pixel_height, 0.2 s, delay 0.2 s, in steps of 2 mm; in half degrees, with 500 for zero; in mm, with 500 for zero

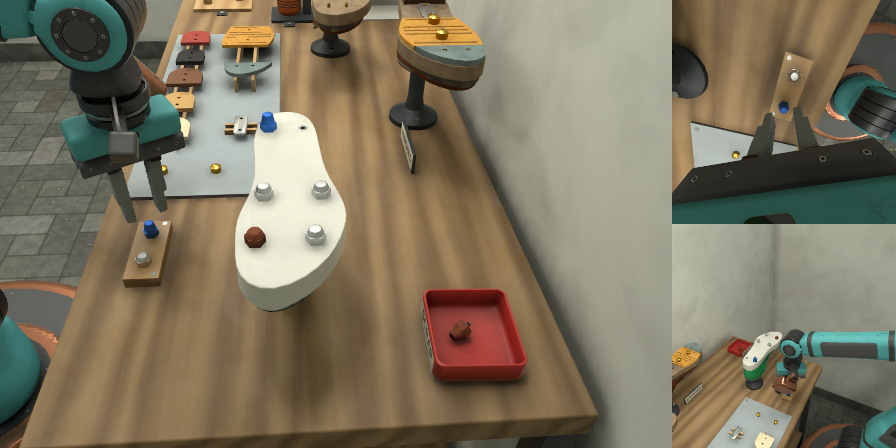R -220 424 515, 0 100 0, -83 0 -56, 27. Camera 1263, 1 66 75, 100 -1 0

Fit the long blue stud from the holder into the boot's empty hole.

R145212414500500500500
